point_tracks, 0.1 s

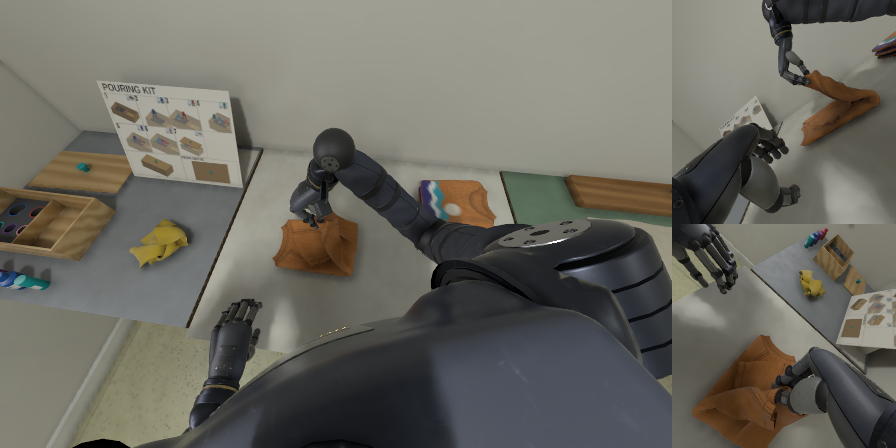R -46 -7 568, 30 50 82, -95 8 30, 0, tips 16 41 126, 26 52 126, 5 50 126, -12 47 122, -28 49 109. L -185 223 521, 0 -4 100, 0 100 4, 47, tips 15 -16 124, 21 -77 125, 4 -78 125, -13 -78 122, -27 -80 110. Base. Head -25 60. Camera 639, 0 -50 -87
0: (296.1, 191.1, 0.470)
1: (320.5, 219.8, 0.565)
2: (313.2, 220.4, 0.571)
3: (0.016, 0.041, 0.126)
4: (0.026, 0.052, 0.126)
5: (0.005, 0.050, 0.126)
6: (-0.012, 0.047, 0.122)
7: (-0.028, 0.049, 0.109)
10: (231.5, 349.9, 0.401)
11: (255.6, 332.9, 0.522)
12: (255.1, 304.7, 0.519)
13: (0.015, -0.016, 0.124)
14: (0.021, -0.077, 0.125)
15: (0.004, -0.078, 0.125)
16: (-0.013, -0.078, 0.122)
17: (-0.027, -0.080, 0.110)
base: (0.000, 0.000, 0.000)
head: (-0.437, 1.049)

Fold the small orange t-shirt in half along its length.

0: (295.2, 191.6, 0.471)
1: (319.9, 219.9, 0.566)
2: (312.6, 220.6, 0.572)
3: (0.017, 0.066, 0.115)
4: (0.020, 0.037, 0.120)
5: (0.005, 0.043, 0.122)
10: (231.5, 350.0, 0.400)
11: (255.6, 332.9, 0.522)
12: (255.1, 304.7, 0.519)
16: (-0.013, -0.077, 0.122)
base: (0.000, 0.000, 0.001)
